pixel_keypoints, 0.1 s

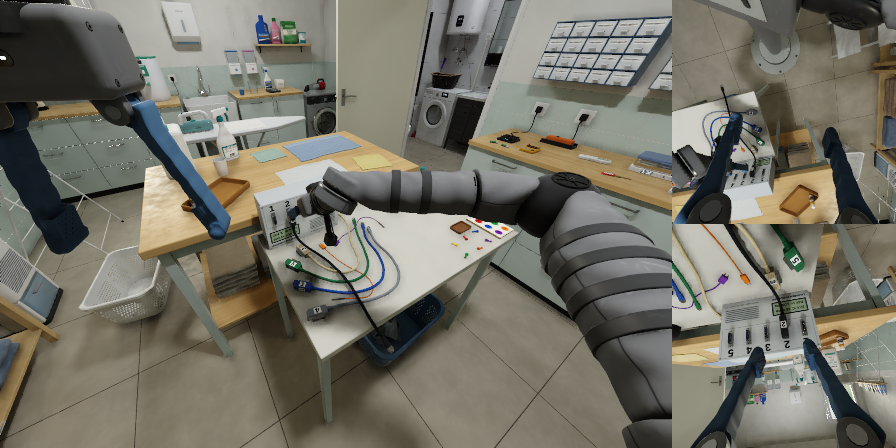R -92 -39 666, -40 9 91, -85 32 -41, 60. L -189 5 229, 0 79 62, -99 9 -11, 124. Camera 619, 0 -79 -62

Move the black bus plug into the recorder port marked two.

done
